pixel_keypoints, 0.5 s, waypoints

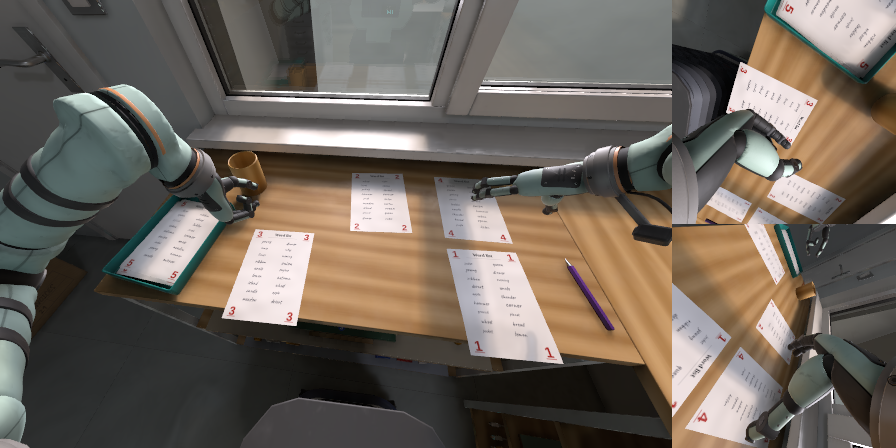R 321 -38 414, 17 27 95, -93 -27 24, 81, tips 13 -20 99, 18 98 99, 3 98 100. L -153 -52 413, 42 -29 86, 4 -94 -34, 10, tips 13 -23 104, 13 -55 105, 5 -37 62. Base. Head 6 36. Camera 449, -3 -59 -81

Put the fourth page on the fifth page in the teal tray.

R724421499703479500643459499t500500500i500499500m500500500 L354480496417443495419471500t500500500i500499500m500500500 B526387397
